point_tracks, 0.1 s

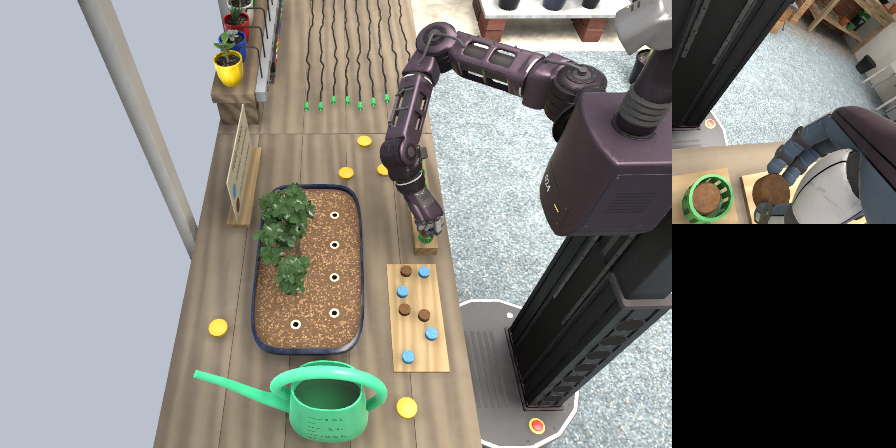R 208 5 1173, 0 59 80, 68 59 -44, 21, tips 13 21 105, 20 55 105, 5 56 106, -8 36 48, -18 35 44. Base. Camera 1060, -1 -60 -80
0: (432.5, 191.9, 1.076)
1: (417.9, 220.0, 1.182)
2: (431.3, 230.5, 1.164)
3: (0.013, 0.021, 0.105)
4: (0.020, 0.055, 0.105)
5: (0.005, 0.056, 0.106)
6: (-0.008, 0.036, 0.048)
7: (-0.018, 0.035, 0.044)
base: (0.000, 0.000, 0.000)

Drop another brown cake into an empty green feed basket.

0: (432.5, 192.4, 1.075)
1: (420.2, 222.2, 1.178)
2: (429.0, 229.0, 1.166)
3: (0.013, 0.030, 0.103)
4: (0.019, 0.053, 0.105)
5: (0.005, 0.051, 0.104)
base: (0.000, -0.005, -0.001)
